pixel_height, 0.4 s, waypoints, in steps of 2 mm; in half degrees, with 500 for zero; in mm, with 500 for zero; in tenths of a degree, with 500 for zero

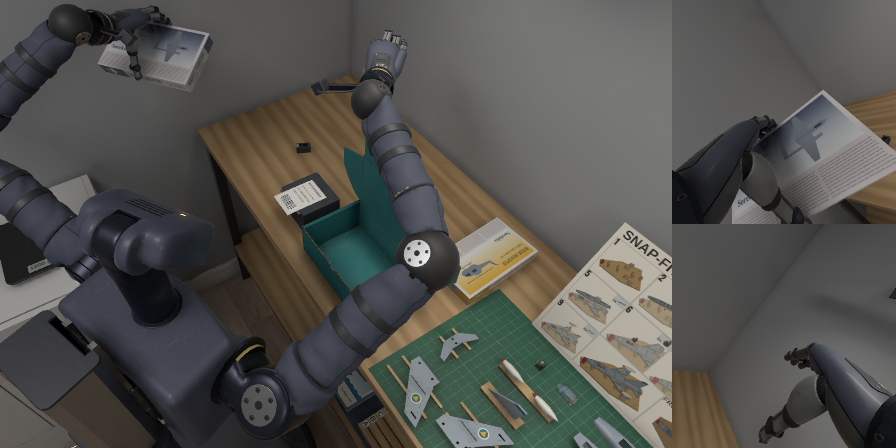R 88 604 939, 15 73 67, 16 -68 72, 96, tips 15 -12 123, 21 106 124, 4 106 125, -13 107 122, -28 104 102. L -418 608 1030, 14 93 35, -35 38 -86, 96, tips 16 27 115, 20 -119 115, 4 -118 117, -13 -118 115, -28 -112 97. Base. Camera 1837, -1 76 64, 100 1 0

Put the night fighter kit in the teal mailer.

R379069616500500500500 L153049614t496486505i500510504m501507502r501507503l499499499 B440500500
